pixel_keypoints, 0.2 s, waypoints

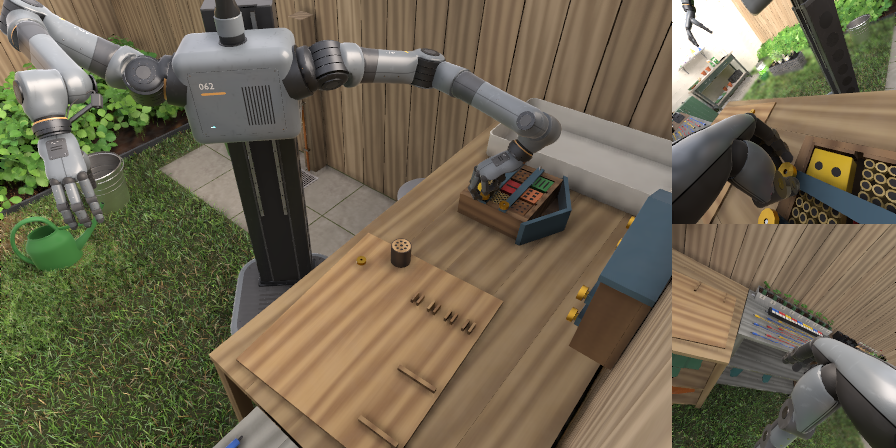R -487 -47 954, 6 73 68, 37 62 -69, 96, tips 17 -13 122, 29 106 123, 6 107 125, -18 107 121. L 403 -85 1296, 4 73 68, 99 -14 9, 20, tips 18 -28 124, 25 -63 124, 6 -65 125, -13 -42 57. Base. Camera 946, -5 -73 -68

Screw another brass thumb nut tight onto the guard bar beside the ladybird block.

R230388502256439501257490501t500500500 L655398499653448503639456495t500503500i501496500m500496500r500500500 B500500500
